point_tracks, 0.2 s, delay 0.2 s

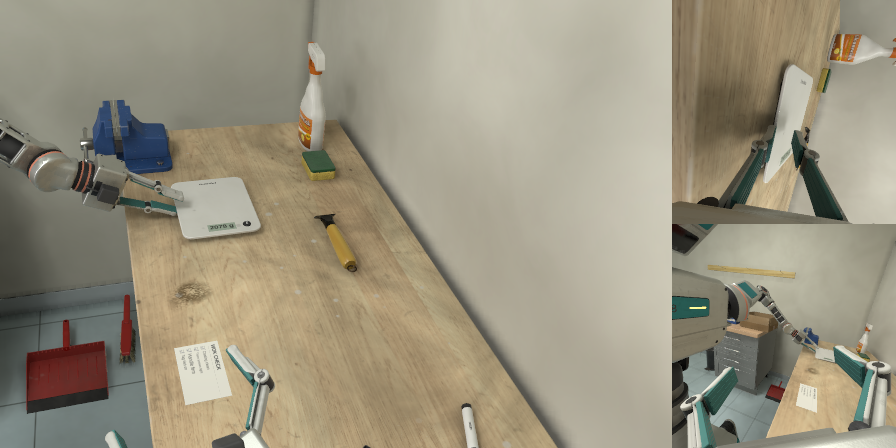R -182 192 739, -57 -47 68, 79 -54 29, 144. L -362 -49 1435, 80 25 54, 50 -78 -39, 28. Camera 1753, 9 -81 -58
0: (221.8, 469.0, 0.658)
1: (109.9, 438.4, 0.715)
2: (234.3, 348.9, 0.762)
10: (116.8, 185.9, 1.370)
11: (174.9, 192.3, 1.426)
12: (166.2, 209.5, 1.444)

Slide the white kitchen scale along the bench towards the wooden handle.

0: (222.3, 469.0, 0.658)
1: (110.3, 438.4, 0.715)
2: (234.7, 349.0, 0.762)
10: (120.4, 186.2, 1.372)
11: (178.2, 192.5, 1.428)
12: (169.5, 209.6, 1.447)
